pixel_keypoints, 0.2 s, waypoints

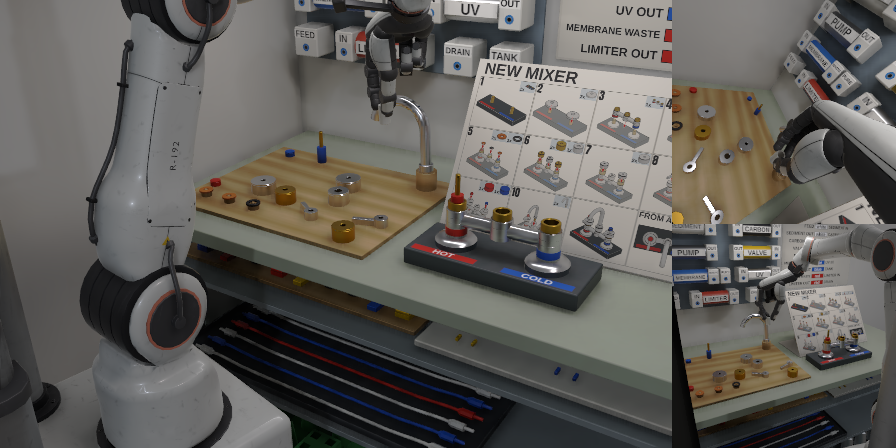R 85 -213 1331, 3 87 49, -12 -48 87, 8, tips 20 53 177, 34 84 179, 9 82 177, -14 61 80, -31 60 72. Base. Camera 587, -4 -90 -43

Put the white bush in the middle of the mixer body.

R563225465562334468560328463t502514496i498490497m500495498r500500500l501499500 B500500500
